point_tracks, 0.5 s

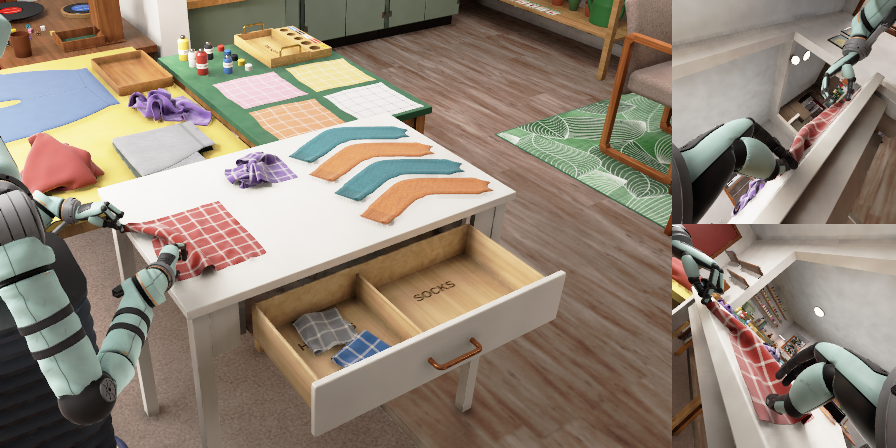R -354 93 1634, 12 30 95, 17 -95 27, 21, tips 12 23 104, 17 56 105, 3 57 105. L -519 11 1771, 75 57 33, -66 61 45, 0, tips 7 -42 102, 16 -35 102, 5 -37 58. Base. Camera 1853, 2 -84 -55
0: (158.3, 250.4, 1.520)
1: (175.0, 273.1, 1.628)
2: (179.2, 255.5, 1.639)
3: (0.012, 0.023, 0.104)
4: (0.017, 0.056, 0.105)
5: (0.003, 0.057, 0.105)
10: (79.1, 198.6, 1.732)
11: (119.6, 229.9, 1.775)
12: (124.0, 224.9, 1.767)
13: (0.007, -0.042, 0.102)
14: (0.016, -0.035, 0.102)
15: (0.005, -0.037, 0.058)
base: (0.000, 0.000, 0.000)

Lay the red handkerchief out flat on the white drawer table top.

0: (149.9, 257.0, 1.502)
1: (166.9, 281.2, 1.609)
2: (172.0, 260.0, 1.622)
3: (0.013, 0.015, 0.105)
4: (0.017, 0.057, 0.105)
10: (79.3, 198.6, 1.732)
11: (119.8, 229.9, 1.776)
12: (124.1, 224.9, 1.767)
13: (0.015, -0.058, 0.097)
14: (0.018, -0.024, 0.096)
15: (0.005, -0.038, 0.055)
